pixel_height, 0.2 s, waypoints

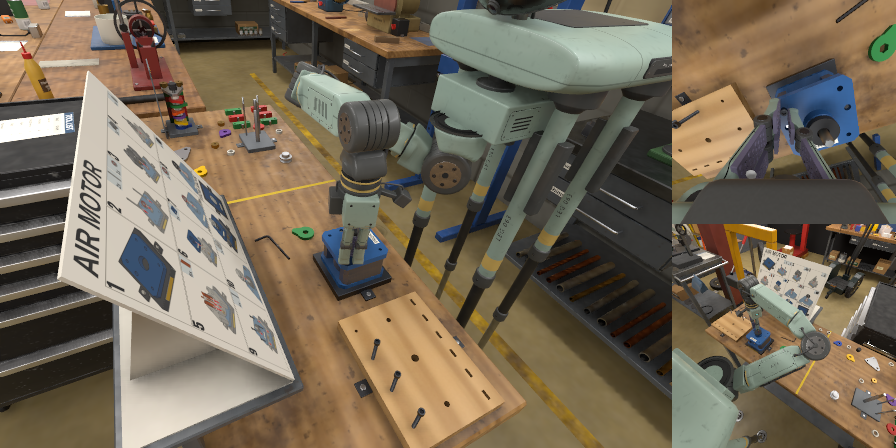R 58 443 454, 0 100 0, -7 0 100, 9. Base. Camera 524, 4 64 77, 100 -7 0

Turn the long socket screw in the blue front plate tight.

R350253081500559500496 B500500500
